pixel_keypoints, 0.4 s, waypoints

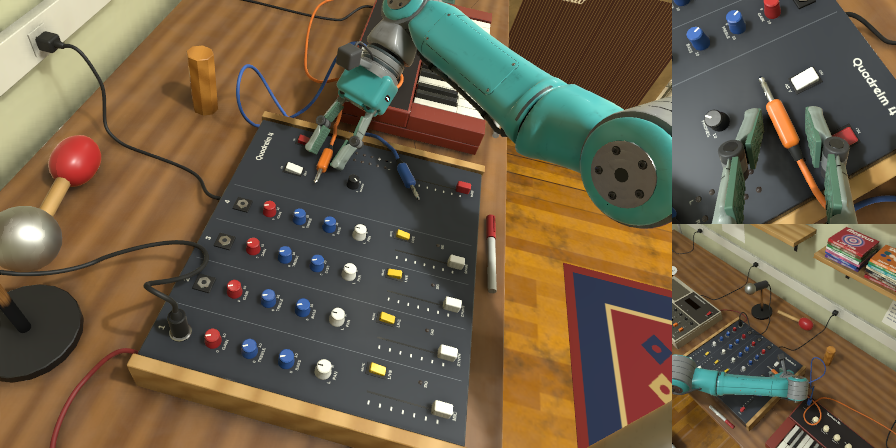R -12 -108 738, -53 84 14, -77 -54 33, 37. Camera 576, 12 -63 -77

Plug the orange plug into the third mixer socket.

R534287500496397508486386492
